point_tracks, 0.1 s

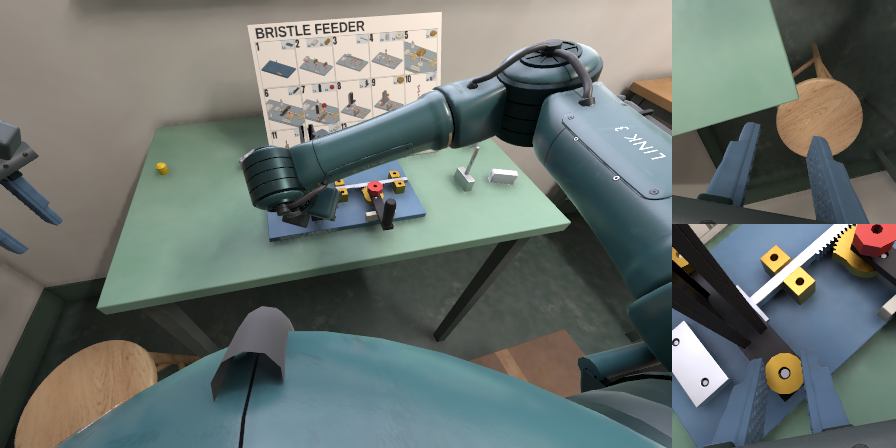R -35 -33 546, 19 9 98, 95 25 -20, 25. L -371 6 354, 0 64 77, -32 73 -61, 36. Base. Head -12 50. Camera 1256, 0 -64 -77
0: (296.3, 193.1, 0.428)
1: (305.3, 202.7, 0.550)
2: (327.9, 208.4, 0.541)
10: (-78.0, 144.1, 0.263)
11: (6.2, 245.9, 0.337)
12: (50.3, 211.9, 0.371)
base: (0.000, 0.000, 0.000)
head: (-0.210, 0.872)

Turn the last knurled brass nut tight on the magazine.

0: (282.2, 187.2, 0.435)
1: (312.0, 202.4, 0.549)
2: (320.0, 207.4, 0.541)
10: (-78.6, 143.9, 0.262)
11: (5.9, 245.9, 0.337)
12: (50.0, 211.8, 0.371)
